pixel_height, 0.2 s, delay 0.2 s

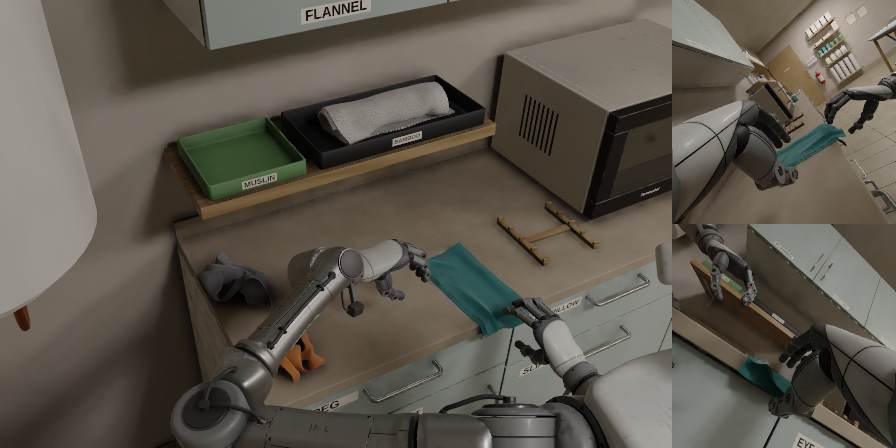R 350 996 964, -39 47 79, -22 -88 42, 58, tips 12 14 134, 25 88 135, 7 88 136, -12 89 131. L 136 893 981, 45 85 28, -72 53 -45, 40, tips 14 -23 134, 25 -78 135, 7 -79 136, -11 -79 131. Base. Camera 996, 0 61 80, 100 1 0

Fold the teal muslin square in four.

R508320000504500503501t500500500i500499500m500499500r500500500 L410284103500500500499t500499500i500500500m500500500r500500500 B500500500
